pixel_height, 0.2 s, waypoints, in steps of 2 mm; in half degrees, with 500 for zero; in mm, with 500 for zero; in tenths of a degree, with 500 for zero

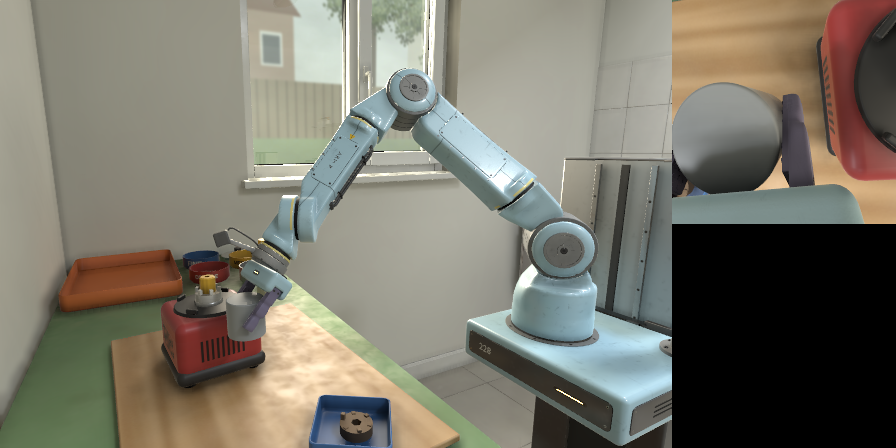R -173 268 656, -55 74 -39, -58 0 81, 61. Base. Camera 1277, 0 18 98, 100 1 0

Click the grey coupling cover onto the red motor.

R231298513499502500491 B500500500
